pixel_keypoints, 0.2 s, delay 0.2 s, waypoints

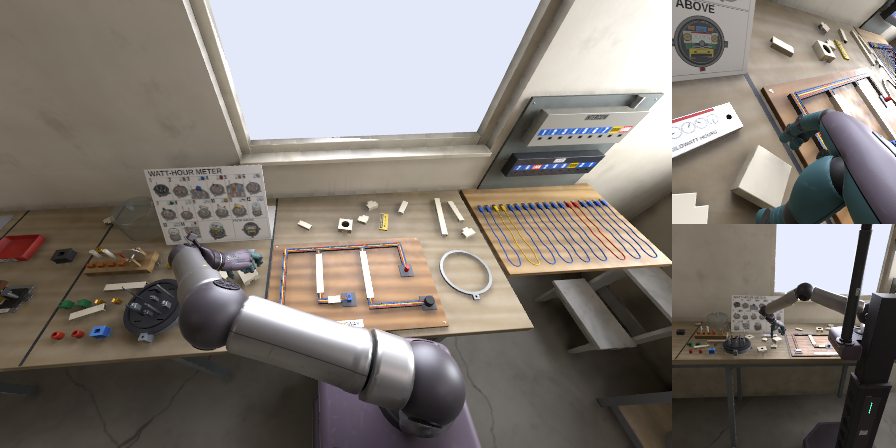R -320 160 861, 0 63 78, 80 -46 38, 75, tips 15 1 124, 23 92 126, 6 92 125, -10 41 66, -22 40 60. Base. Head -4 51. Camera 1673, 0 -63 -77

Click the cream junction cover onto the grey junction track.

R400543523399580524422561518t500507500i501496500m500495500r500500500l500500500 B500500500
